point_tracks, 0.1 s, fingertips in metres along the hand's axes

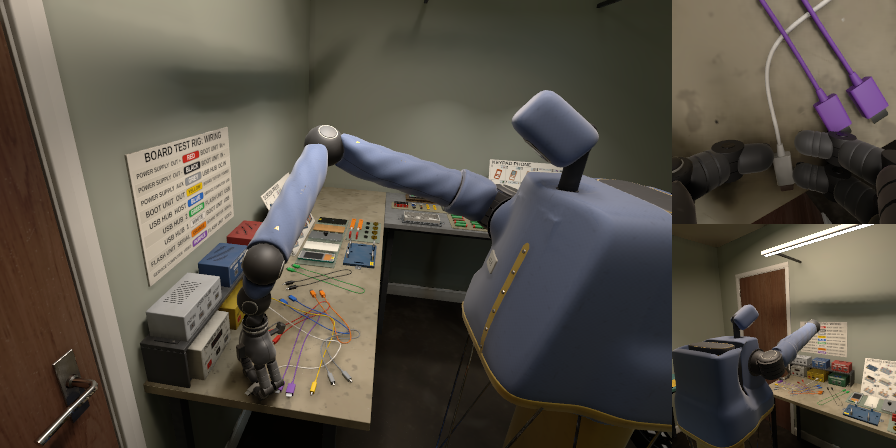R -199 413 898, -5 92 38, 69 31 -66, 16, tips 0 -20 159, 15 18 160, -15 19 159. Base. Camera 739, 5 -92 -38
0: (255.5, 347.5, 0.852)
1: (253.5, 380.4, 0.910)
2: (261.1, 389.0, 0.886)
3 thumb: (0.000, -0.020, 0.159)
4 index: (0.015, 0.018, 0.160)
5 middle: (-0.015, 0.019, 0.159)
base: (0.000, 0.000, 0.000)

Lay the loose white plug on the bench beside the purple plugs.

0: (255.7, 347.4, 0.852)
1: (253.0, 379.5, 0.912)
2: (261.9, 389.7, 0.884)
3 thumb: (0.000, -0.022, 0.159)
4 index: (0.015, 0.022, 0.160)
5 middle: (-0.015, 0.020, 0.160)
